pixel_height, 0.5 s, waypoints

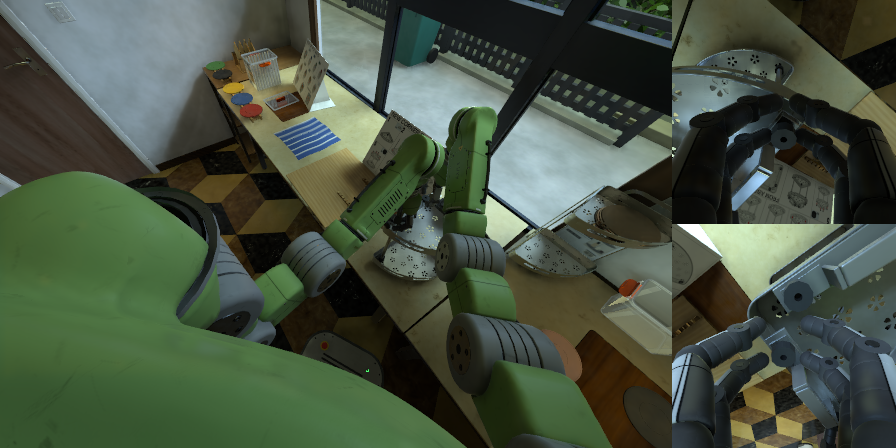R 308 566 458, 0 100 0, 4 0 -100, 29, tips 18 -22 146, 18 22 147, -18 23 147, -18 -23 146. L 172 573 364, 0 100 0, -93 0 36, 4, tips 18 11 144, 18 -9 143, -18 -18 146, -18 18 146. Base. Camera 895, 0 85 53, 100 0 0

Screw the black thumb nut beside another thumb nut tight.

R426193321500378499495t500504500i500495500m500495500r500504500 L388217322500625500496t500494498i500508497m500519493r500481493 B500499500
